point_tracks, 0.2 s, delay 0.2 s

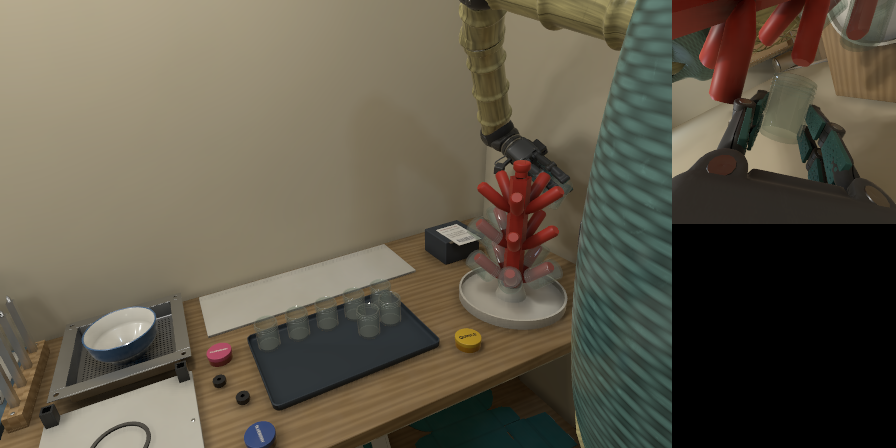R 531 -91 1049, 41 69 -60, 53 35 77, 50. Camera 673, -9 -90 -42
0: (523.3, 155.2, 1.120)
1: (554.5, 178.9, 1.022)
2: (558.5, 191.1, 1.075)

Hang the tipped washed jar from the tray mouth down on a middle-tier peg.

0: (520.8, 158.8, 1.121)
1: (552.0, 183.6, 1.025)
2: (555.6, 194.2, 1.073)
